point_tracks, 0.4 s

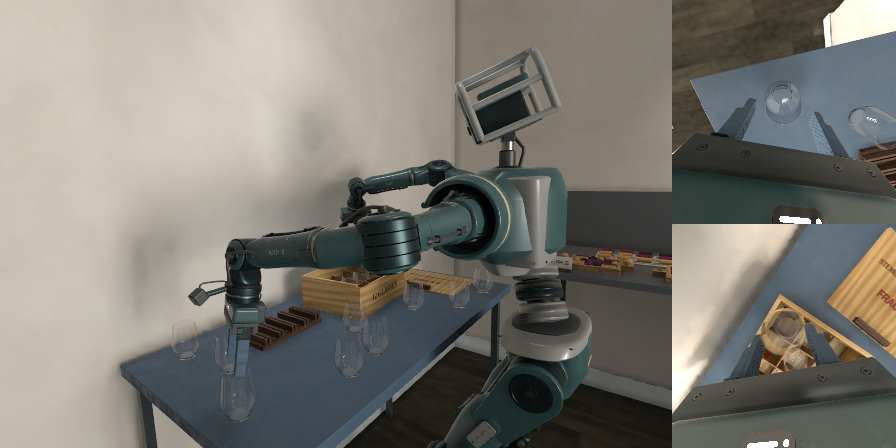R 74 50 1457, -2 88 47, 99 -6 15, 58. L -195 264 727, -12 99 8, -40 -12 91, 76. Base. Camera 1281, -4 -99 -15
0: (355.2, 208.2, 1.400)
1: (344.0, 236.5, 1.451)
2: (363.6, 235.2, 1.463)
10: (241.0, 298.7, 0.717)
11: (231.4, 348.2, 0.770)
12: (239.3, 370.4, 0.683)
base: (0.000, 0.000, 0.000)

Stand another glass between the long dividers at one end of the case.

0: (355.3, 212.7, 1.402)
1: (345.0, 240.8, 1.454)
2: (362.8, 239.5, 1.464)
10: (241.6, 304.5, 0.720)
11: (231.9, 353.6, 0.772)
12: (239.8, 376.3, 0.685)
